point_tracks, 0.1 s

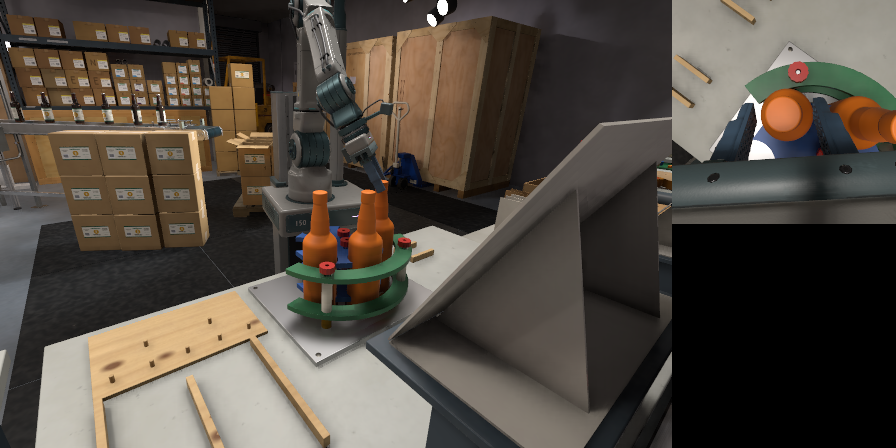R 105 -94 787, 47 86 21, -22 34 -91, 50. Base. Camera 470, 2 -93 -36
0: (356.4, 136.1, 0.762)
1: (381.2, 179.4, 0.819)
2: (378.3, 186.4, 0.755)
base: (0.000, 0.000, 0.000)

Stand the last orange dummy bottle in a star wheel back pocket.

0: (351.6, 117.4, 0.753)
1: (377.0, 162.5, 0.810)
2: (373.7, 168.2, 0.746)
